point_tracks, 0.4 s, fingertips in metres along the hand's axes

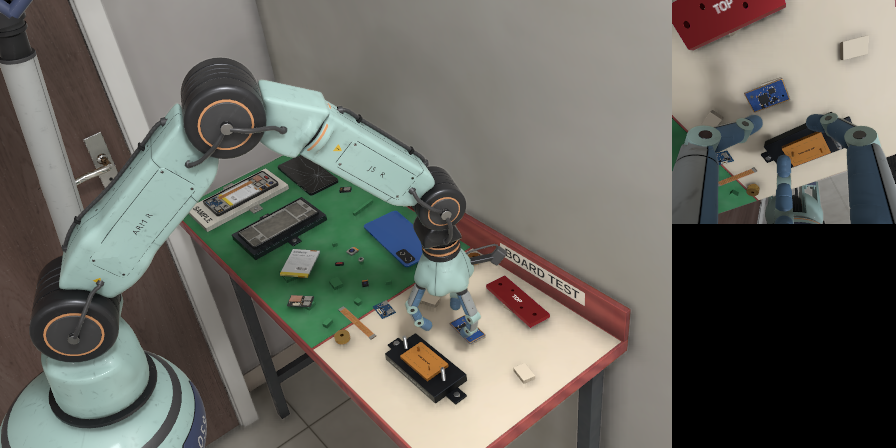R 191 159 1233, 17 78 60, -39 61 -69, 58, tips 0 -36 147, 32 19 147, -32 19 146. Base. Camera 959, -18 -79 -59
0: (442.1, 263.6, 1.161)
1: (454.5, 301.4, 1.260)
2: (441.5, 333.7, 1.206)
3 thumb: (0.000, -0.036, 0.147)
4 index: (0.032, 0.019, 0.147)
5 middle: (-0.032, 0.019, 0.146)
base: (0.000, 0.000, 0.000)

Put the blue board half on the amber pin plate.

0: (463.8, 259.2, 1.198)
1: (466.7, 295.9, 1.300)
2: (470.7, 327.7, 1.238)
3 thumb: (0.000, -0.037, 0.147)
5 middle: (-0.032, 0.018, 0.146)
